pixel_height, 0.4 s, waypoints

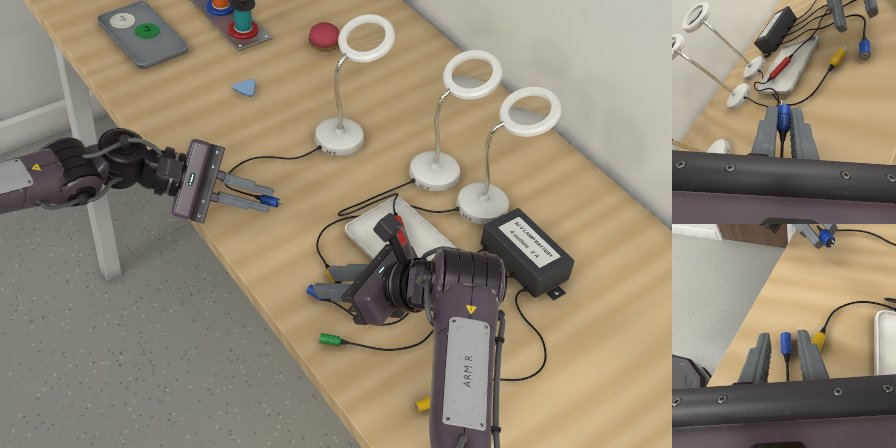R 36 1058 867, -69 55 46, 55 0 83, 27. L -64 1041 1004, 95 30 -4, -25 68 -69, 13. Camera 1106, 3 74 68, 100 -4 0

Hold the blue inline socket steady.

R321288022500501500500 L263199068521504490488
